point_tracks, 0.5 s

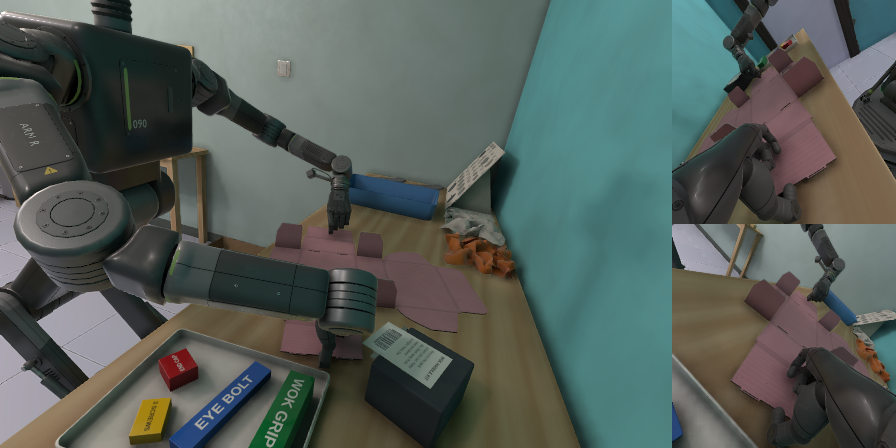R -21 218 585, -12 88 46, 2 -46 89, 29, tips 16 16 107, 16 77 107, 6 44 74, -10 40 66, -21 39 60. L -18 28 1053, -12 95 28, 0 -28 96, 29, tips 16 -16 108, 16 -77 107, 6 -43 75, -10 -40 66, -22 -39 59. Base. Camera 423, 12 -92 -37
0: (331.0, 292.2, 0.530)
1: (322.4, 355.9, 0.564)
2: (323.8, 334.1, 0.607)
3: (0.016, 0.016, 0.107)
4: (0.016, 0.077, 0.107)
5: (0.006, 0.044, 0.074)
6: (-0.010, 0.040, 0.066)
7: (-0.021, 0.039, 0.060)
10: (334.0, 195.3, 1.020)
11: (329.5, 229.4, 1.077)
12: (329.4, 234.1, 1.030)
13: (0.016, -0.016, 0.108)
14: (0.016, -0.077, 0.107)
15: (0.006, -0.043, 0.075)
16: (-0.010, -0.040, 0.066)
17: (-0.022, -0.039, 0.059)
base: (0.000, 0.000, 0.000)

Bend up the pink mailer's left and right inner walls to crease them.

0: (334.3, 255.0, 0.542)
1: (326.0, 316.5, 0.583)
2: (326.9, 302.7, 0.614)
3: (0.016, 0.019, 0.105)
6: (-0.010, 0.040, 0.067)
10: (335.6, 182.5, 0.971)
11: (330.9, 219.5, 1.022)
12: (330.8, 222.7, 0.987)
13: (0.016, -0.018, 0.106)
16: (-0.010, -0.040, 0.067)
17: (-0.021, -0.039, 0.059)
